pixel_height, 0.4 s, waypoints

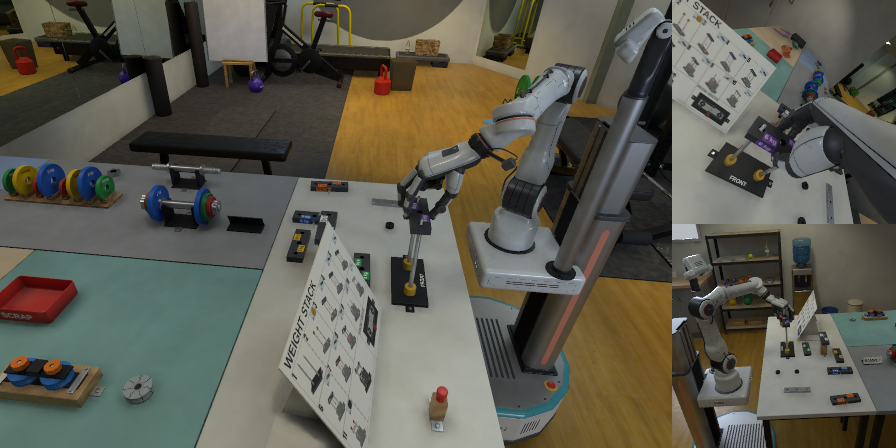R 256 562 904, -7 100 4, -99 -7 13, 44, tips 28 58 176, 42 122 181, 9 123 179, -14 53 84, -30 54 77. Base. Camera 807, 1 56 83, 100 -3 0

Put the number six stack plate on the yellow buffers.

R421250117506500508485t501527488i499484500m499485498r499501499l501500501 B500500500
